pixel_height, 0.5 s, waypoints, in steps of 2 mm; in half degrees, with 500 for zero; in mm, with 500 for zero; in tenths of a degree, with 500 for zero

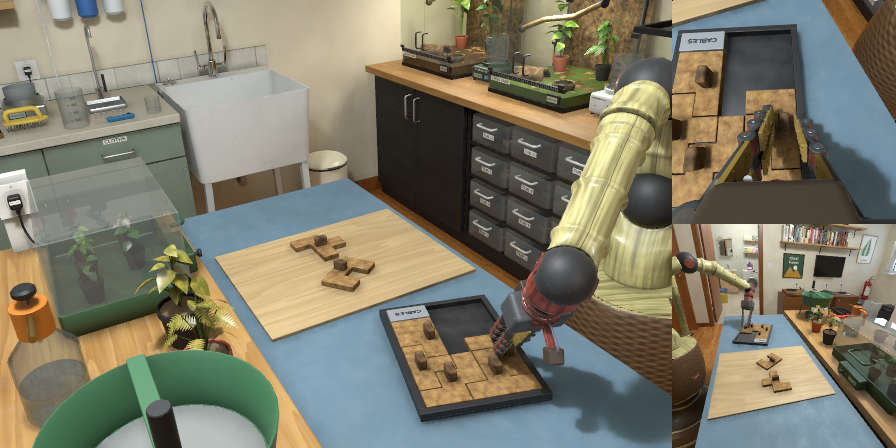R 264 689 886, -8 82 57, 99 -1 15, 27. Base. Camera 1524, -3 44 90, 100 6 0

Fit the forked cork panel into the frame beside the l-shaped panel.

R492311444491492498513 B500500500
